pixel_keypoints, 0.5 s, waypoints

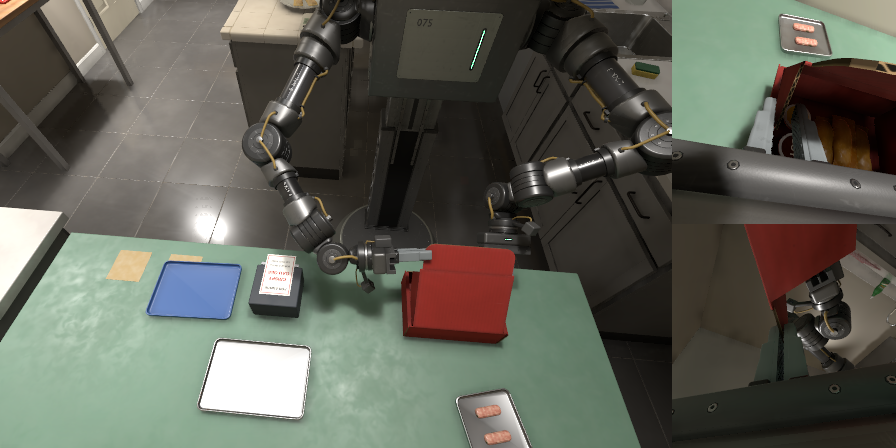R 202 68 768, 100 -4 -6, 5 -23 97, 3. L 399 144 823, -6 100 -4, -100 -6 -2, 19. Base. Camera 866, 2 -58 -81

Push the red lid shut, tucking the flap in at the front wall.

R535547501589547497587540506 L667504491655577501671579501 B500500500
